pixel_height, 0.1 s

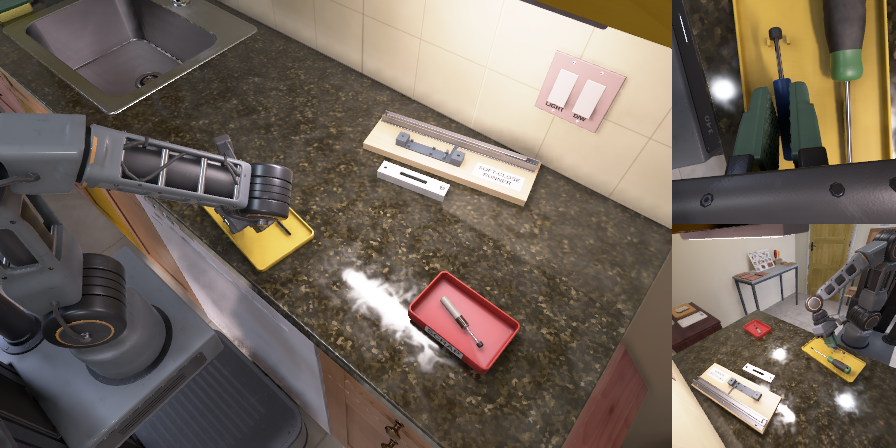R -188 631 502, -40 78 47, 73 -4 68, 12. Base. Camera 686, -2 80 59, 100 3 0

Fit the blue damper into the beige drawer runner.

R252200075501475484496
